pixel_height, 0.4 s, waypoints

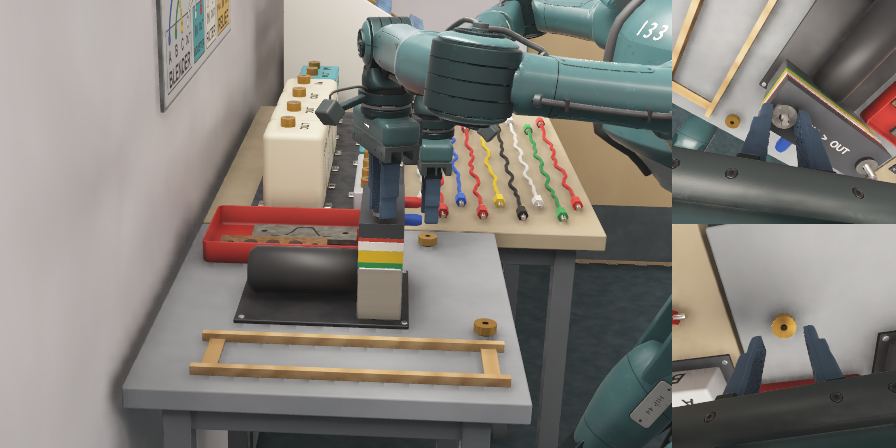R 153 569 1611, 0 100 0, 3 0 -100, 41. L 67 465 1336, 0 100 0, -34 0 94, 24. Base. Camera 626, 1 35 94, 100 -1 0

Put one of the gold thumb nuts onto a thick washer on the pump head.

R426235015500500500500 L382210153500500500477 B500500500
